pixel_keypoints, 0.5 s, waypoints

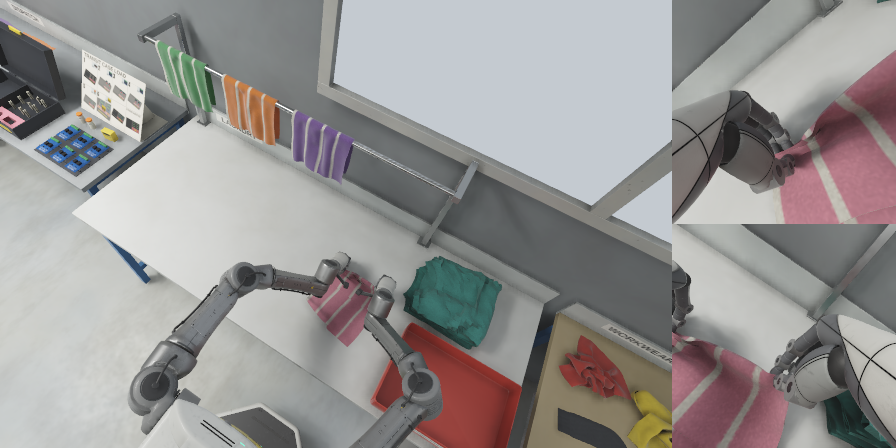R 175 272 1496, -13 41 90, 52 -74 41, 0, tips 19 52 131, 27 62 136, 5 60 134, -11 55 131. L 23 203 1595, -7 48 88, -52 73 -44, 2, tips 18 -47 129, 24 -64 133, 6 -67 133, -12 -69 132. Base. Camera 1461, 11 -53 -84

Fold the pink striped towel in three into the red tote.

R548585500540600500542594500t503530481i493473487m500491496r500500500 L507553502504569504504567500t499497500i500505500m500503501r500506500
